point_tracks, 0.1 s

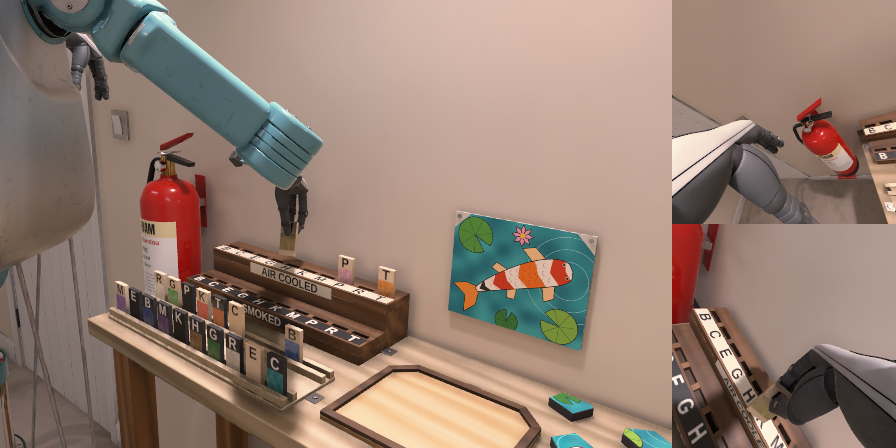R -96 9 1166, -5 98 18, 36 -15 92, 4, tips 15 36 124, 21 54 126, 4 56 125. L -502 -262 1126, -3 97 26, -9 25 -96, 96, tips 15 12 123, 21 -106 124, 4 -106 125. Base. Camera 489, 3 -97 -26
0: (291.1, 170.1, 1.144)
1: (286.6, 228.1, 1.155)
2: (291.6, 226.3, 1.177)
3: (0.015, 0.036, 0.124)
4: (0.021, 0.054, 0.126)
5: (0.004, 0.056, 0.125)
10: (82.5, 31.4, 1.095)
11: (72.3, 94.6, 1.070)
12: (101.9, 93.0, 1.182)
13: (0.015, 0.012, 0.123)
14: (0.021, -0.106, 0.124)
15: (0.004, -0.106, 0.125)
base: (0.000, 0.000, 0.000)

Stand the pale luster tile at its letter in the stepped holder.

0: (286.0, 174.0, 1.153)
1: (287.9, 229.2, 1.189)
2: (294.0, 226.1, 1.204)
3: (0.017, 0.054, 0.118)
4: (0.020, 0.042, 0.121)
5: (0.004, 0.050, 0.123)
10: (82.4, 31.4, 1.095)
11: (72.2, 94.6, 1.070)
12: (101.8, 93.0, 1.182)
